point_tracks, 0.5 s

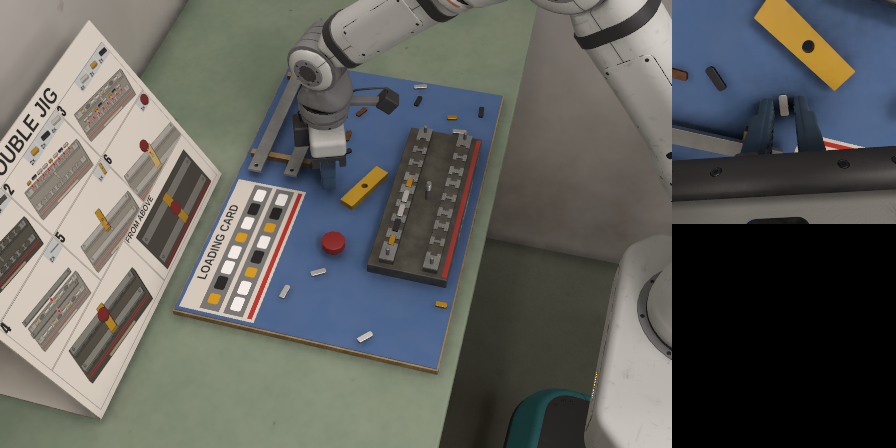R -12 -73 1302, 3 63 77, 10 77 -63, 18. Camera 991, -3 -63 -77
0: (323.9, 114.0, 1.209)
1: (325.7, 164.1, 1.314)
2: (328.0, 183.0, 1.290)

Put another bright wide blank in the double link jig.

0: (324.4, 115.7, 1.212)
1: (326.9, 169.9, 1.311)
2: (328.0, 179.9, 1.299)
